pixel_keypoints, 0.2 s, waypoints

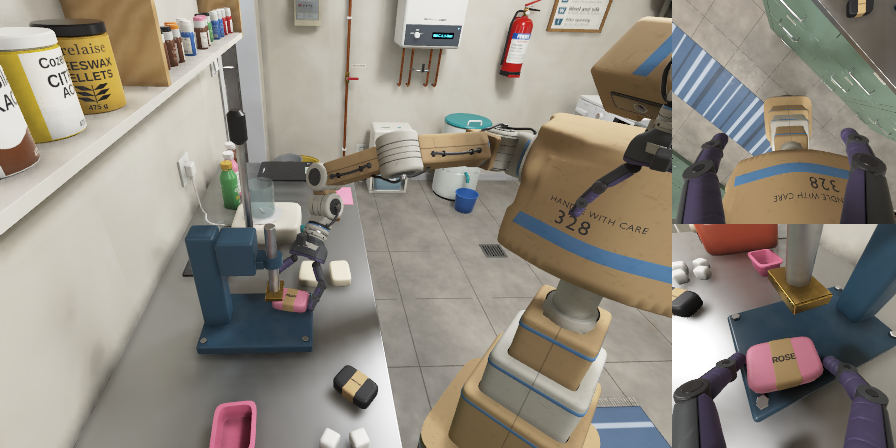R -103 170 864, -33 91 -24, -91 -24 33, 90, tips 0 -53 146, 0 54 147. L 452 3 572, -6 87 50, -73 -37 57, 126, tips 0 75 146, 0 -74 147. Camera 663, 3 -83 -55

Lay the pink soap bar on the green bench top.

R473536500471616505440600494t500510500i500488500 L830390500739477500849530500t500500500i500500500
